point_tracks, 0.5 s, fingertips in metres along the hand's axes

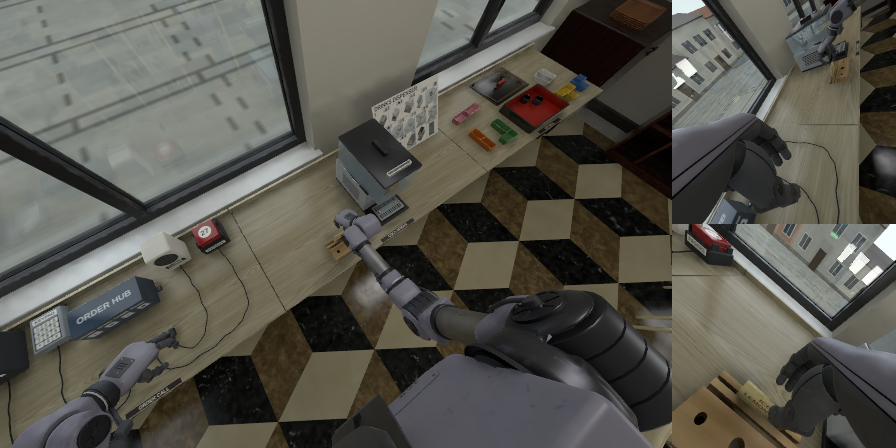R 30 21 969, 0 39 92, -64 -70 30, 28, tips 15 25 124, 22 68 126, 5 68 125, -11 40 66, -27 38 59. L -452 354 603, -1 39 92, -18 90 -39, 32, tips 15 -23 125, 23 -70 125, 5 -70 125, -11 -40 66, -27 -38 60. Base. Camera 997, 0 -39 -92
0: (342.8, 216.2, 0.858)
1: (345.6, 231.9, 0.961)
2: (338.3, 224.0, 0.976)
3 thumb: (0.015, 0.025, 0.124)
4 index: (0.022, 0.068, 0.126)
5 middle: (0.005, 0.068, 0.125)
6 ring: (-0.011, 0.040, 0.066)
7 little: (-0.027, 0.038, 0.059)
10: (129.9, 362.7, 0.493)
11: (162.5, 365.8, 0.593)
12: (171.6, 343.9, 0.613)
13 thumb: (0.015, -0.023, 0.125)
14 index: (0.023, -0.070, 0.125)
15 middle: (0.005, -0.070, 0.125)
16 ring: (-0.011, -0.040, 0.066)
17 little: (-0.027, -0.038, 0.060)
base: (0.000, 0.000, 0.000)

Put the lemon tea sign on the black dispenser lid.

0: (343.4, 219.8, 0.889)
1: (344.7, 233.2, 0.995)
2: (340.3, 228.2, 1.004)
3 thumb: (0.015, 0.032, 0.124)
4 index: (0.021, 0.057, 0.125)
5 middle: (0.005, 0.058, 0.125)
6 ring: (-0.012, 0.040, 0.066)
10: (129.8, 362.6, 0.493)
11: (162.5, 365.8, 0.593)
12: (171.6, 343.8, 0.613)
16 ring: (-0.012, -0.041, 0.066)
17 little: (-0.027, -0.038, 0.059)
